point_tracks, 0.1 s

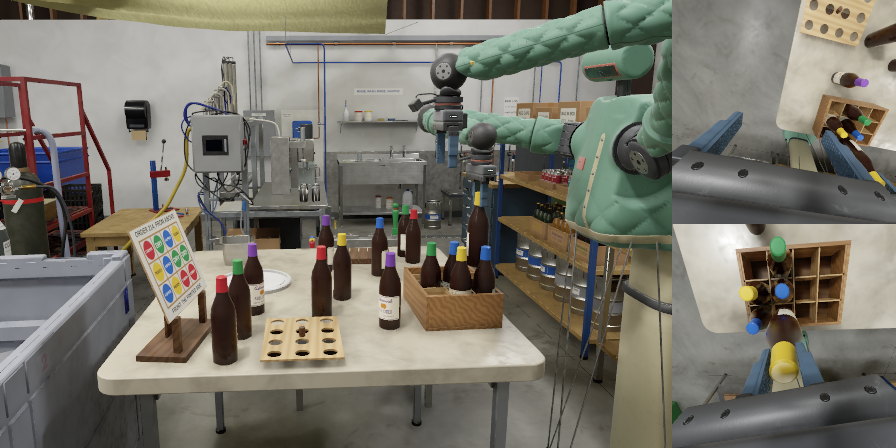R 458 -70 1757, 1 98 20, -26 -19 95, 33. L 269 -155 1344, 1 98 20, -4 -20 98, 110. Base. Camera 667, -1 -98 -20
0: (480.3, 163.5, 1.732)
1: (482.9, 202.5, 1.732)
2: (474.6, 199.9, 1.782)
10: (446.7, 109.3, 1.320)
11: (439.0, 157.3, 1.408)
12: (451.8, 162.0, 1.280)
base: (0.000, 0.000, 0.000)

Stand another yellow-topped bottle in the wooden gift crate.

0: (480.5, 162.5, 1.732)
1: (480.4, 200.7, 1.747)
2: (477.2, 199.7, 1.766)
10: (446.9, 109.3, 1.319)
11: (439.1, 157.3, 1.407)
12: (452.0, 162.1, 1.280)
